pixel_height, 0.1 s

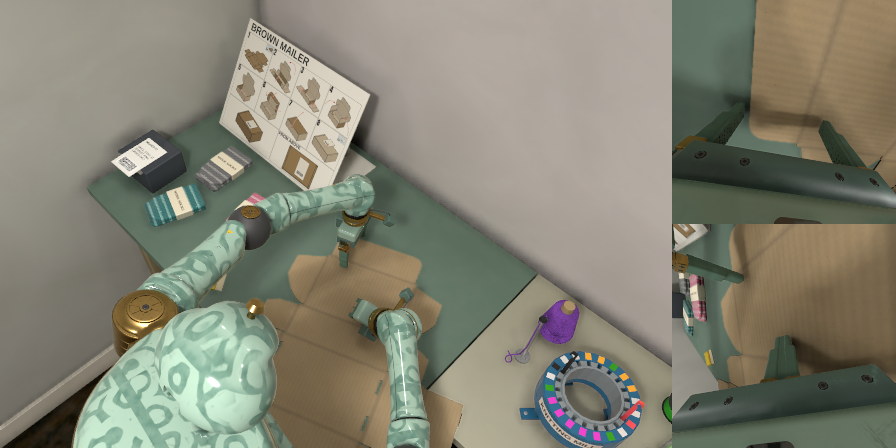R 56 1242 700, -38 72 58, 78 59 -22, 0. L 47 1236 893, -3 100 -3, -42 -4 -90, 104. Base. Camera 1258, 0 79 62, 100 0 0

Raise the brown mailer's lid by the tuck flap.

R357316004497500499500 L354247015500501500500 B500500500
